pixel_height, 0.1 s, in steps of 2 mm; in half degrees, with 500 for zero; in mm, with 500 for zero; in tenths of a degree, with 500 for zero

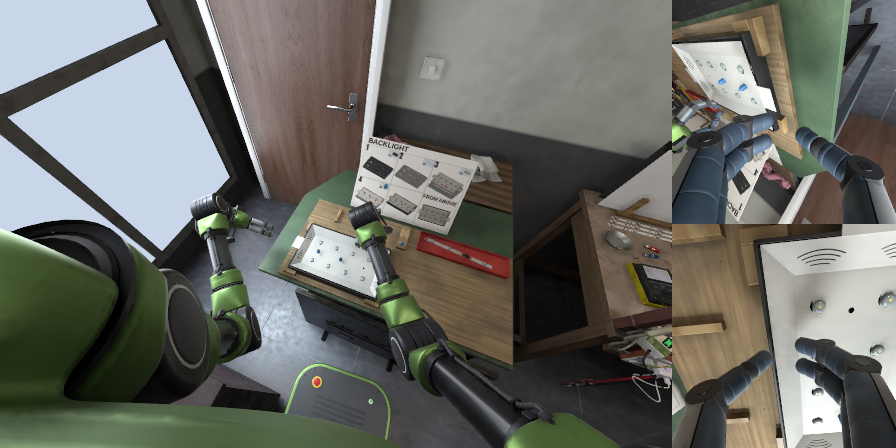R 105 792 486, -1 100 -1, -38 -1 -93, 22, tips 0 -20 146, 12 19 146, -12 19 146. L -246 752 503, 69 72 10, -64 54 54, 22, tips 0 20 145, 12 -19 147, -12 -19 147. Base. Camera 1710, 0 82 58, 100 0 0

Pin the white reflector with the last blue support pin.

R383237459501500499501t500500500i500500500m500500500 L267229479500500500499t500500500i500500500m500500500 B500500500
